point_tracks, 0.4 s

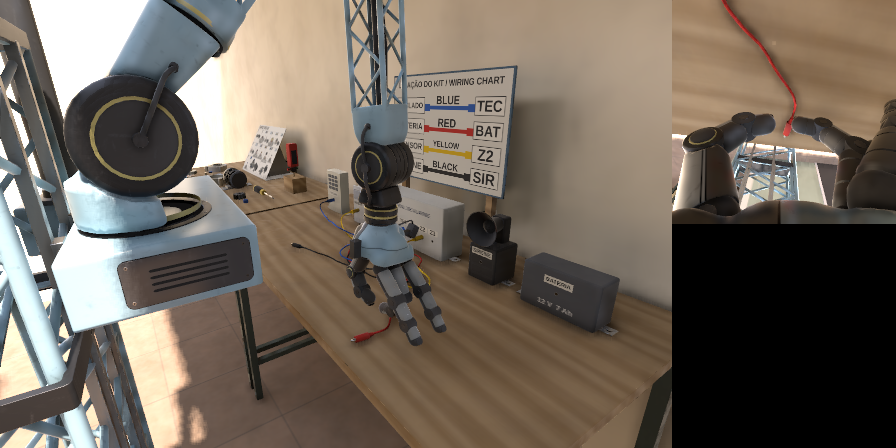R 80 161 730, 0 95 32, 59 26 -77, 19, tips 0 -23 158, 30 125 157, 0 20 160, -30 125 157. Camera 451, -5 -94 -34
0: (378.3, 248.5, 0.691)
1: (369.5, 301.5, 0.745)
2: (383.1, 310.1, 0.715)
3: (0.000, -0.023, 0.158)
4: (0.030, 0.125, 0.157)
5: (0.000, 0.020, 0.160)
6: (-0.030, 0.125, 0.157)

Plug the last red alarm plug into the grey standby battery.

0: (374.0, 262.8, 0.676)
1: (365.1, 315.6, 0.730)
2: (375.0, 326.5, 0.696)
4: (0.030, 0.124, 0.157)
